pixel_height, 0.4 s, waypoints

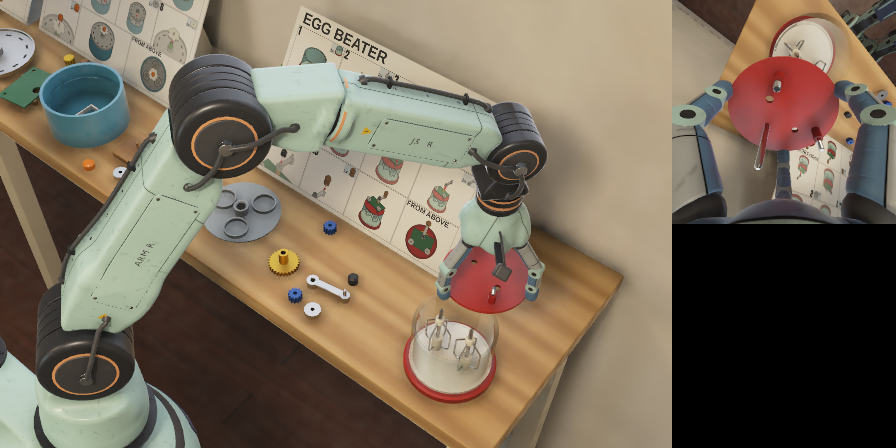R 206 995 761, 1 100 1, -85 1 52, 118, tips 0 -69 148, 59 33 147, -56 31 147. Base. Camera 1170, 0 76 65, 100 0 0

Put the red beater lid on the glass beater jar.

R459303153499467501485t500524501i469481499m530483498 B500500500
